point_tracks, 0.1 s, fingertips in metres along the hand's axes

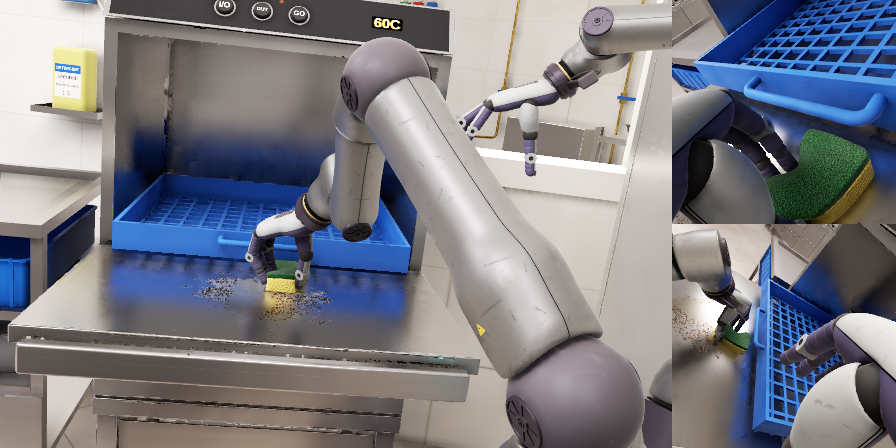R 269 -112 1128, -23 93 27, -94 -29 19, 106, tips 16 -12 136, 28 115 137, 5 116 138, -18 116 134. L -95 89 1167, -8 89 44, 86 29 -42, 40, tips 17 -18 138, 25 -77 138, 5 -73 139, -13 -68 135. Camera 405, 11 -96 -24
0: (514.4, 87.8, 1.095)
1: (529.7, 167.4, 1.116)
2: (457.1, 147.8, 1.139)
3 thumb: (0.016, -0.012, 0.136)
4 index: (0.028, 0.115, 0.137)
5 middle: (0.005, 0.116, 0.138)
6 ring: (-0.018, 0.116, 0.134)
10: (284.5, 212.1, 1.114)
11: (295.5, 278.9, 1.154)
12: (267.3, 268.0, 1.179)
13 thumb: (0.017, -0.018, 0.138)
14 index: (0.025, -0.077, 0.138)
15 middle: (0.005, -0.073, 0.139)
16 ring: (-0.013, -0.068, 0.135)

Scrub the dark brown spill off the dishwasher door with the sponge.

0: (514.4, 87.8, 1.095)
1: (529.7, 167.4, 1.116)
2: (457.2, 147.7, 1.139)
10: (303.8, 218.7, 1.096)
11: (311.1, 285.2, 1.138)
12: (289.2, 277.0, 1.157)
13 thumb: (0.017, -0.027, 0.137)
14 index: (0.025, -0.073, 0.137)
15 middle: (0.005, -0.069, 0.137)
16 ring: (-0.013, -0.067, 0.133)
